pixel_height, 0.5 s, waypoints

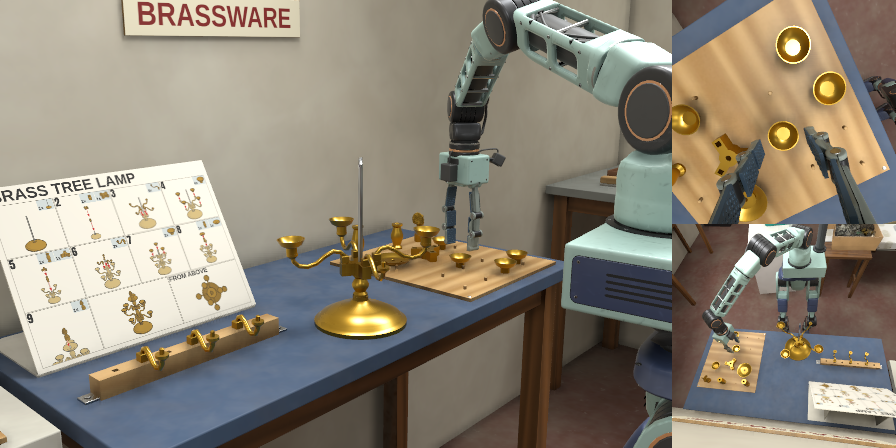R 268 394 1521, 0 100 0, 53 0 -85, 60. Base. Camera 460, 0 23 97, 100 1 0

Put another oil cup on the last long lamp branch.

R459251035500500500500 B500500500
